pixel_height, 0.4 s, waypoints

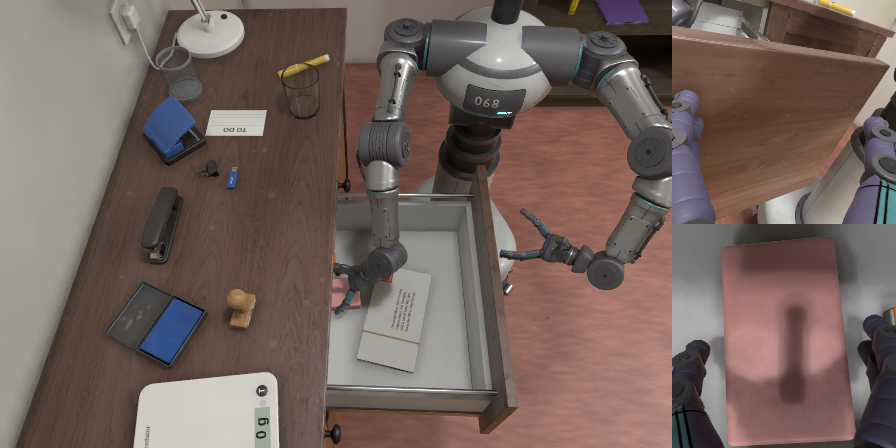R -46 1023 469, -62 79 -3, -5 0 100, 82, tips 0 -47 96, 8 46 97, -8 46 97. L 312 876 517, -85 7 52, 50 -20 84, 83, tips 0 50 96, 8 -49 97, -8 -49 97. Camera 1054, -4 85 53, 100 5 0

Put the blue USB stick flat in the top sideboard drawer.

R360277082500478504496t500503500i500496500m500496500 L514232177
